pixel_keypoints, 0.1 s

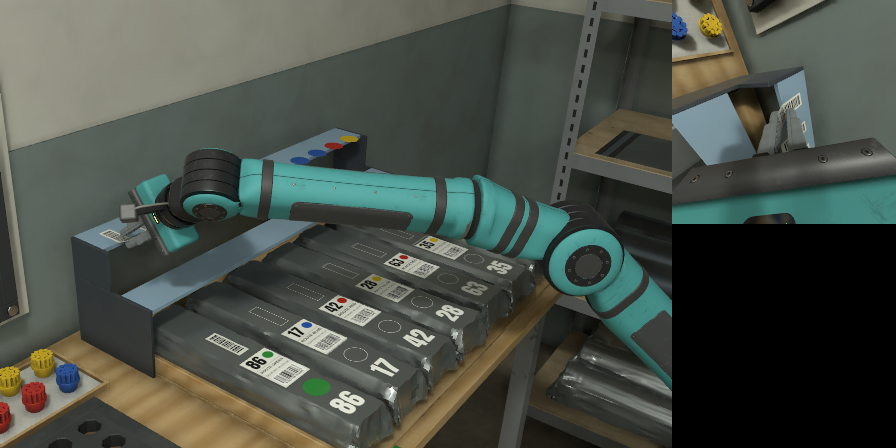R -323 19 1267, -67 33 66, -46 -89 -3, 10. Camera 782, 5 -90 -43

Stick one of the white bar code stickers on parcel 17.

R337476499300523499293506499
